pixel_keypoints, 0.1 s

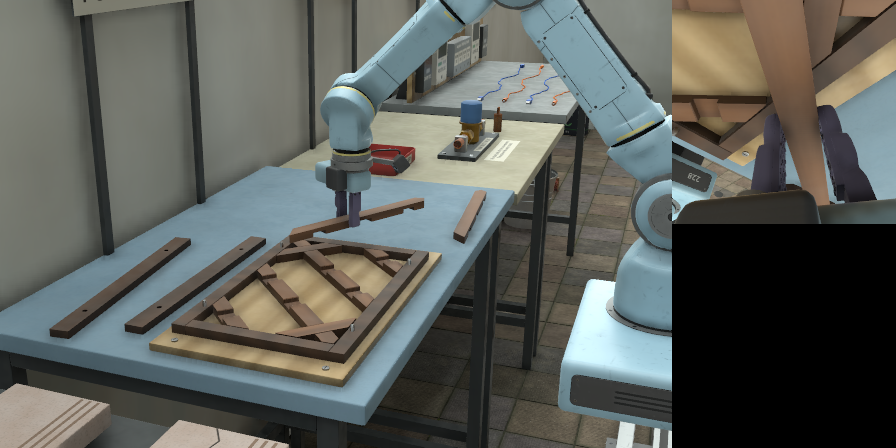R 27 -9 1438, 1 95 32, -61 -25 75, 23. Base. Camera 530, -1 -95 -32

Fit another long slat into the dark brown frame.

R499401463502510469496505459 B500500500
